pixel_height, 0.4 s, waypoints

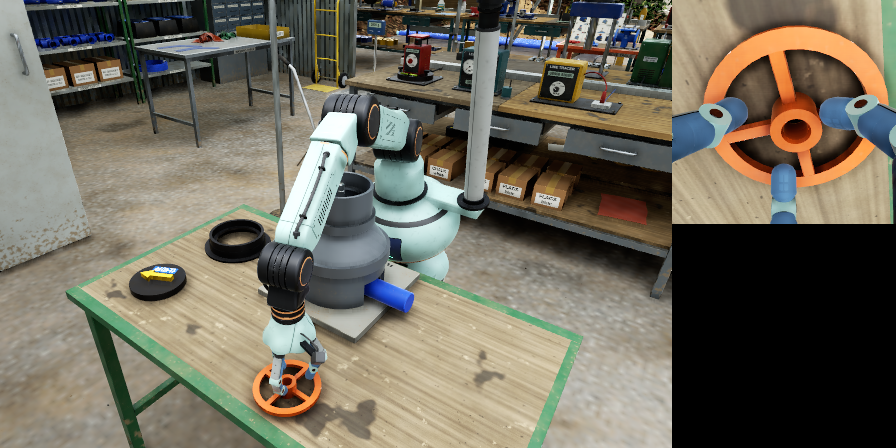R -81 687 631, 0 100 0, -99 0 -14, 52, tips 0 -34 147, 29 17 147, -29 17 147. Base. Camera 732, 0 49 87, 100 -1 0

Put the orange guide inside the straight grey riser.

R291382020500500500501t500500500i501500500m499500500
